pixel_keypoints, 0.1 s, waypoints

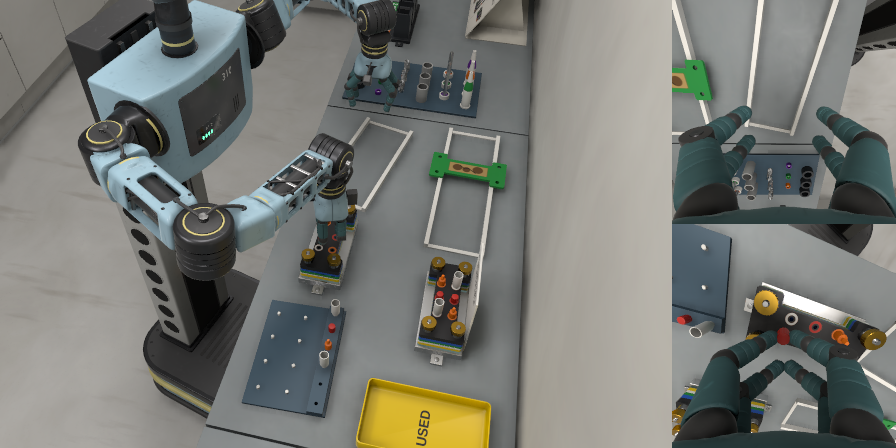R -12 21 1313, -1 66 75, -11 -74 66, 9, tips 18 -13 131, 19 12 131, -19 7 129, -19 -7 129. L 85 -301 1520, -1 66 75, -97 -17 14, 67, tips 19 41 131, 19 -41 131, -19 -41 131, -19 41 131. Base. Camera 1115, 1 -66 -75

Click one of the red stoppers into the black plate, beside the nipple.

R493435533495499534493489529t500505498i500492497m500498500r500501500 L537250500515310500552317499t500500500i500499500r500502500 B500500500
